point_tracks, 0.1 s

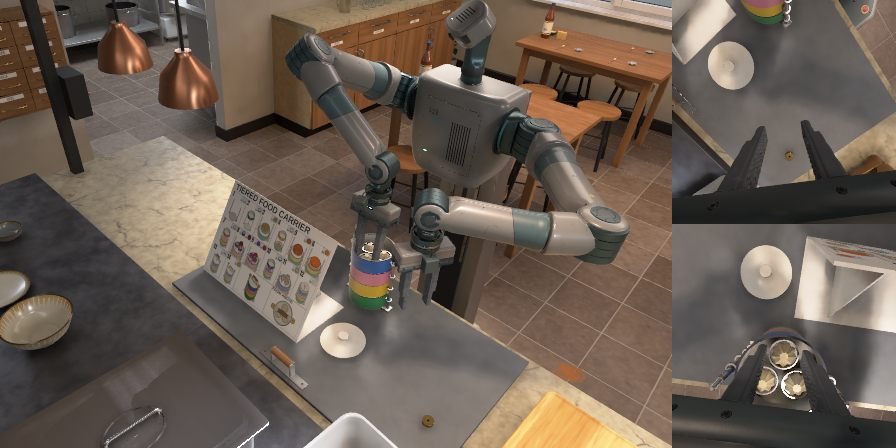R 85 80 1434, -12 85 51, -73 -43 54, 49. L 184 179 1219, -4 81 59, 96 -13 25, 49. Base. Camera 1102, 4 -81 -59
0: (373.0, 214.5, 1.372)
1: (375.7, 257.8, 1.416)
2: (356.7, 246.4, 1.452)
10: (420.9, 260.4, 1.148)
11: (427.3, 297.2, 1.227)
12: (400.1, 302.3, 1.210)
base: (0.000, 0.000, 0.000)

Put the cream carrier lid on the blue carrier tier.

0: (372.4, 202.5, 1.345)
1: (375.2, 246.9, 1.389)
2: (355.9, 235.6, 1.425)
10: (420.9, 260.0, 1.148)
11: (427.3, 296.9, 1.228)
12: (400.2, 302.0, 1.210)
